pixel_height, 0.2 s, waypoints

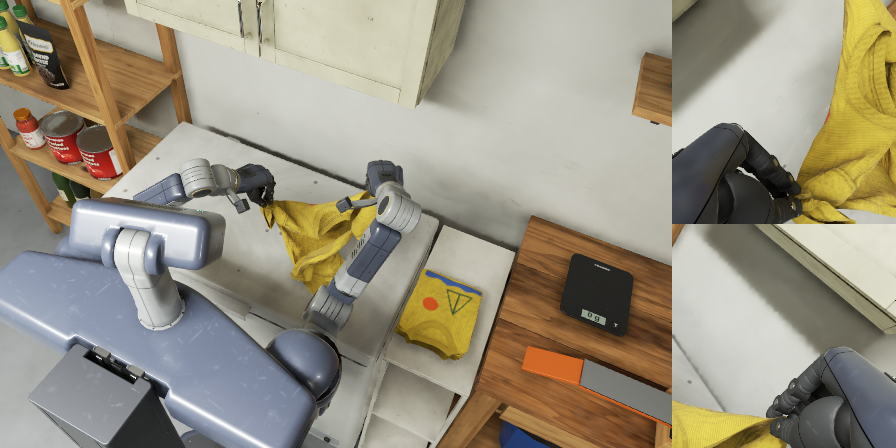R 133 891 840, -3 90 44, -6 -44 90, 0, tips 13 42 124, 22 50 126, 2 49 125, -13 47 121, -27 49 109. L -120 984 872, 18 97 16, -70 24 -67, 0, tips 15 -37 126, 21 -52 126, 5 -52 125, -13 -47 122, -28 -49 109. Base. Camera 1211, 4 77 63, 100 -5 0

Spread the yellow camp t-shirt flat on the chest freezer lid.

R371185346502500500500t506532484i497480490m503490495r500501501l500500500 L260188260504501497500t504464483i498520491m500508496r500499500l500499500 B500500500
